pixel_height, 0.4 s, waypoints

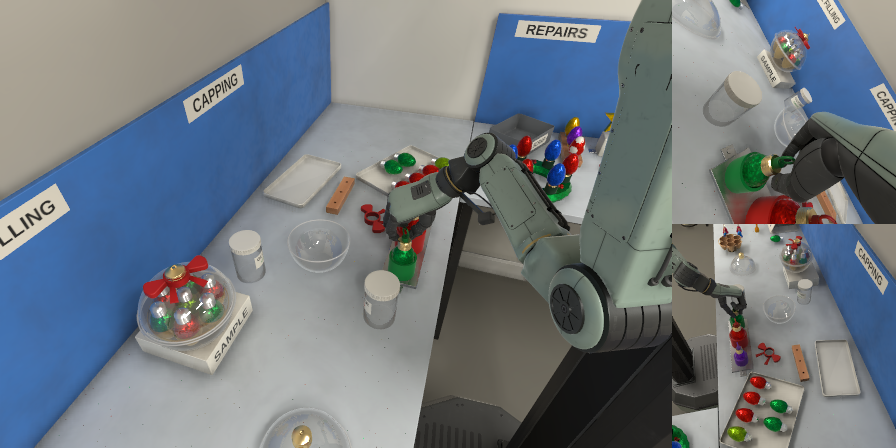R 146 601 675, -4 96 29, -100 -2 -6, 4, tips 19 40 149, 21 73 150, 8 52 89, -13 49 79. Base. Camera 713, -1 64 77, 100 1 0

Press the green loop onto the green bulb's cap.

R402231112500500500501t500500500i500500500m500500500r500500500 B500500500
